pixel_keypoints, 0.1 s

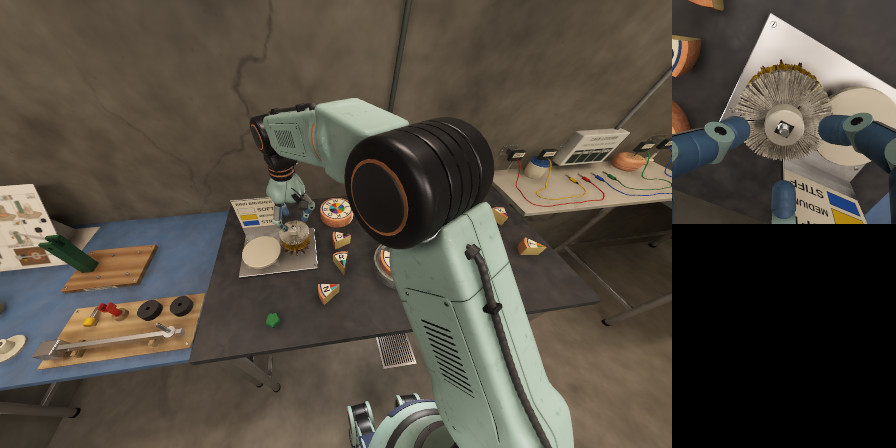R -127 -16 641, 0 68 73, -99 8 -8, 53, tips 0 -34 146, 30 17 147, -30 17 147. Base. Camera 628, 0 -68 -73

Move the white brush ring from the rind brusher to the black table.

R449444512467492510444495511t500504500i496498500m505497500 B500500500
